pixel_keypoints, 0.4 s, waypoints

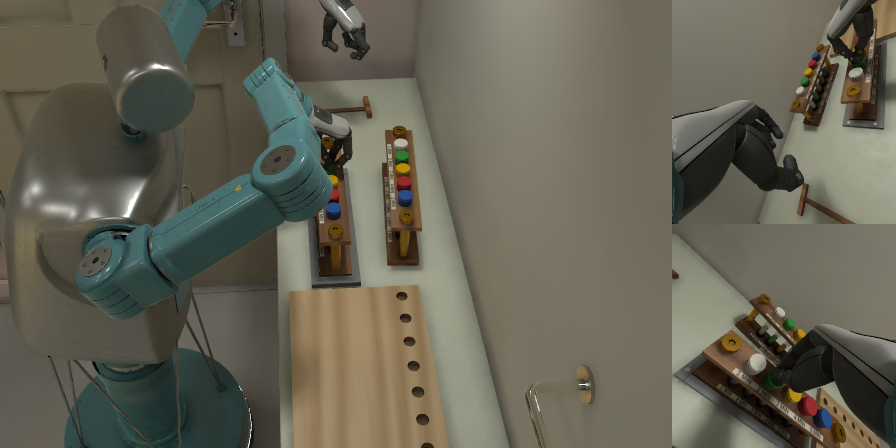R -12 -122 1415, 0 69 72, 100 -6 5, 0, tips 11 49 121, 20 44 123, 2 50 123. L 18 -352 1539, -1 70 72, -81 -43 41, 19, tips 17 -23 106, 17 -71 107, 6 -43 75. Base. Camera 1066, 0 -70 -72

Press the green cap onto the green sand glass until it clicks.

R493331483488408484498407484t508524487i499485492m503492497 L509171499501244498514252500t501500500i501501499m500500500 B500500500
